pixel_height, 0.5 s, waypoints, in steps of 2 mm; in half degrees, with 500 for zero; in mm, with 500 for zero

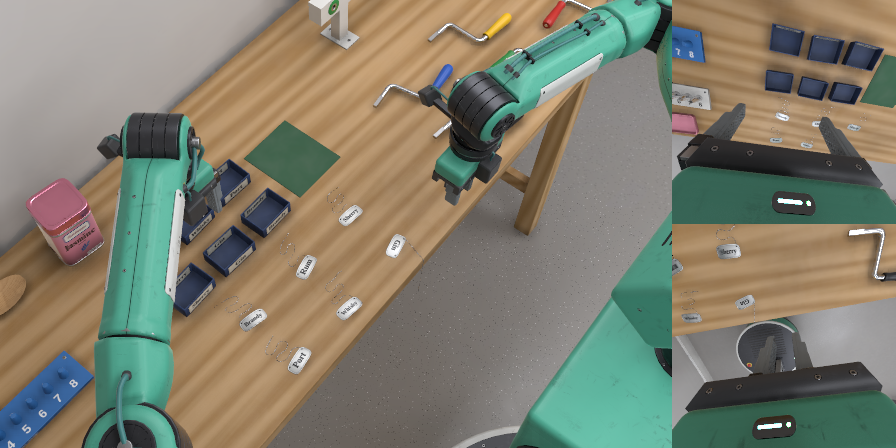R 184 1097 735, -3 100 3, 63 -1 78, 24. L -217 1040 627, 0 100 0, 63 0 78, 110. Camera 2043, 0 85 52, 100 0 0

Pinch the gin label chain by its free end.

R438276400537500546500 L184231501500500500500
